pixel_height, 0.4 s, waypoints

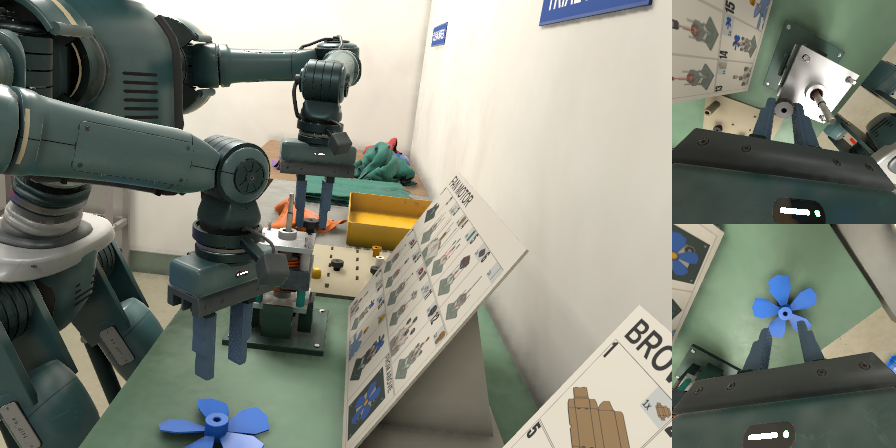R -90 324 579, 1 100 1, -60 1 -80, 36. L -13 244 893, 0 100 0, -99 0 -15, 25. Base. Camera 421, 3 27 96, 99 -11 0

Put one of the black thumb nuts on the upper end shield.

R221357097 L310218177500499500515 B500500500
